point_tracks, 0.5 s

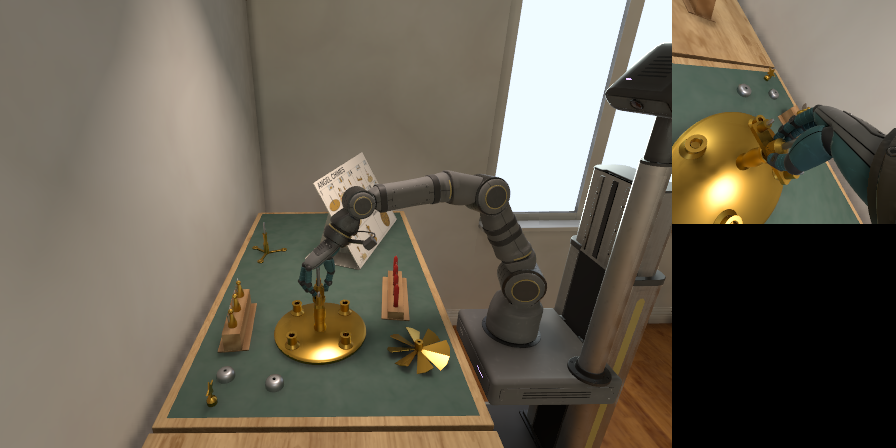R -38 148 883, 2 91 41, -92 18 -35, 17, tips 12 24 104, 20 53 105, 6 55 105. Base. Camera 1414, -1 -92 -40
0: (315.7, 240.7, 0.834)
1: (325.7, 285.8, 0.889)
2: (310.4, 289.7, 0.876)
3: (0.012, 0.024, 0.104)
4: (0.020, 0.053, 0.105)
5: (0.006, 0.055, 0.105)
base: (0.000, 0.000, 0.000)

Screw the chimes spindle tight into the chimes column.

0: (316.0, 239.9, 0.834)
1: (321.3, 289.1, 0.875)
2: (314.4, 285.6, 0.889)
3: (0.014, 0.033, 0.102)
4: (0.020, 0.049, 0.104)
5: (0.005, 0.051, 0.104)
